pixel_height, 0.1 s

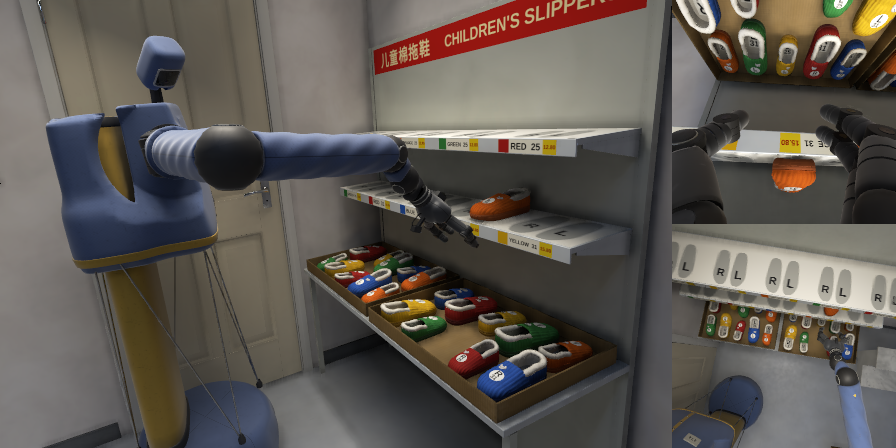R 319 374 1140, 60 75 29, -43 0 90, 87, tips 0 -56 176, 15 54 178, -15 54 178. Base. Camera 729, -2 26 97, 100 9 0

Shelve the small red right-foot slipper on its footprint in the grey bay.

R457254310500500500501t500500500i500500500 B500500500
